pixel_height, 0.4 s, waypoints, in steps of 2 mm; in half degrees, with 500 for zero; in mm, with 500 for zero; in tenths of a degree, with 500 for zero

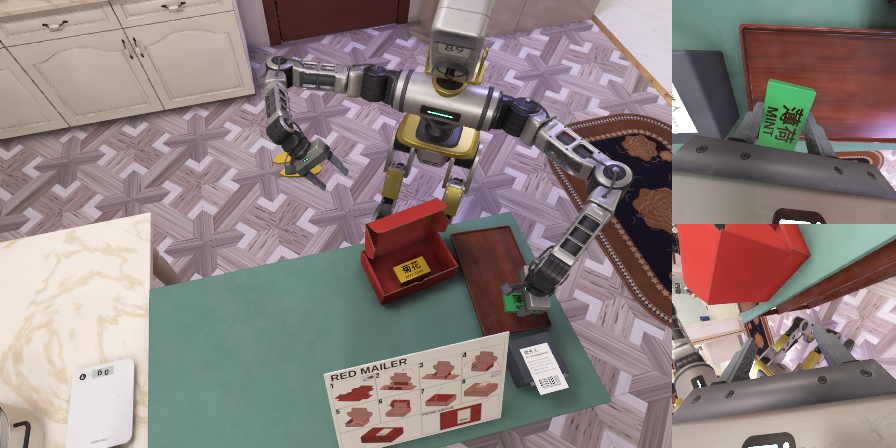R -38 962 732, 66 71 -25, -74 66 -9, 79. L 476 1104 399, 0 100 0, 5 0 100, 53. Base. Camera 1960, -3 86 51, 100 3 0

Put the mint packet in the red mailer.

R332178499 L491278451505475500492 B500500500
